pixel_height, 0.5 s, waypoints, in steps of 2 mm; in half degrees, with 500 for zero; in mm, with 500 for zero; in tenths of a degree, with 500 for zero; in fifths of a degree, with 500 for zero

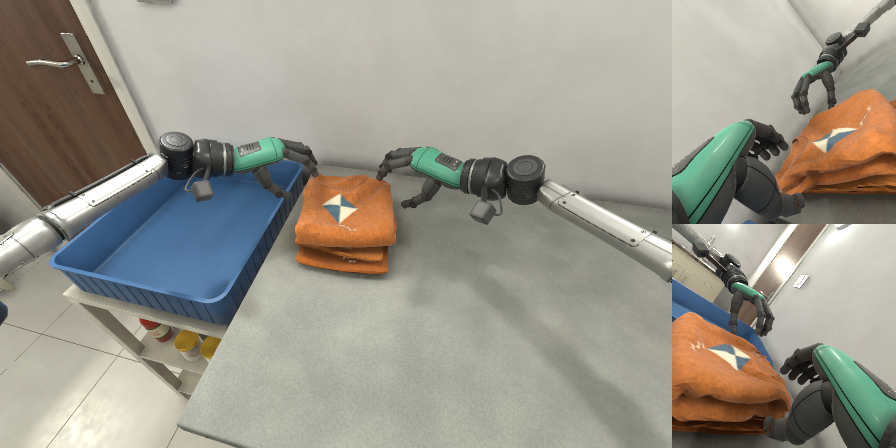R 117 357 478, -49 80 35, -64 -60 47, 60, tips 15 10 124, 21 84 125, 4 84 125, -13 85 121, -28 87 109. L -79 354 498, 54 81 22, -76 59 -29, 60, tips 15 -10 124, 21 -84 126, 4 -85 125, -13 -85 121, -28 -87 109. Base. Head 2 32. Camera 1238, 0 69 73, 100 1 0

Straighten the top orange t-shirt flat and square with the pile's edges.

R398230436504510504501t500500500i500500500m500500500r500500500l500500500 L293223434504475492501t500500500i500500500m500500500r500500500l500500500 B500500500 E501501
